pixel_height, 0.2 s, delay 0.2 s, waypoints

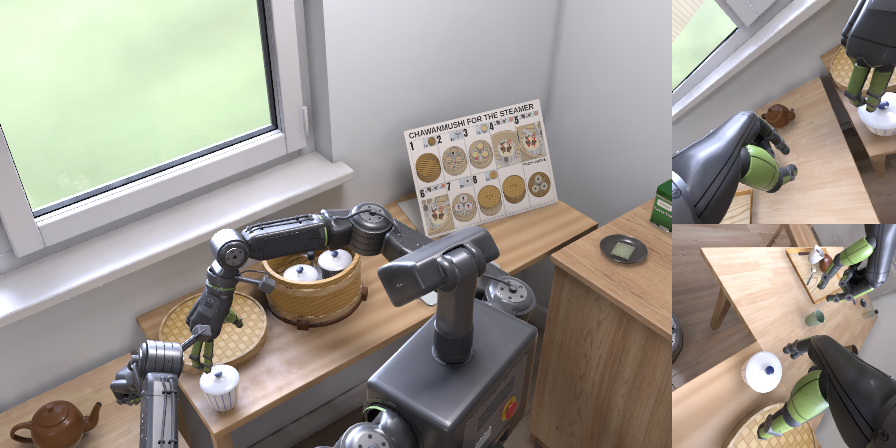R -293 1104 1075, 2 97 23, -54 21 -81, 96, tips 15 -12 123, 24 106 124, 6 107 125, -10 40 66, -22 39 60. L -397 1072 901, 0 100 0, 76 0 -65, 7, tips 15 -31 124, 15 -62 126, 7 -44 74, -10 -40 66, -21 -39 59. Base. Camera 1263, -3 60 80, 100 5 0

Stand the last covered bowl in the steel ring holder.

R217367108500503501500t500500500i500500500m500500500r500500499l501501499 L151402191500500500501t500500500i499500499m500500500r500500499l500500500 B500501500
